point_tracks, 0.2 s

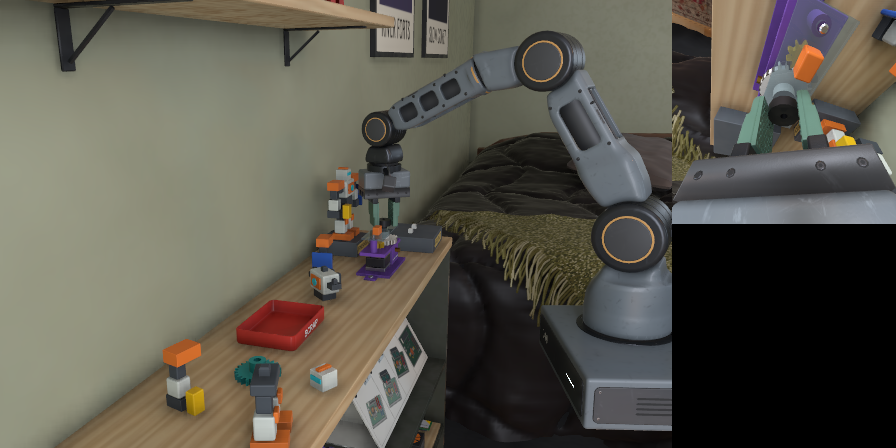R 99 -9 1281, 1 97 25, -98 6 -20, 28. Camera 414, -2 -97 -25
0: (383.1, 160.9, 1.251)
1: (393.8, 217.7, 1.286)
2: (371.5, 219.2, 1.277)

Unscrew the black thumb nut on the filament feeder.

0: (383.9, 160.6, 1.250)
1: (397.7, 217.0, 1.288)
2: (369.1, 219.4, 1.271)
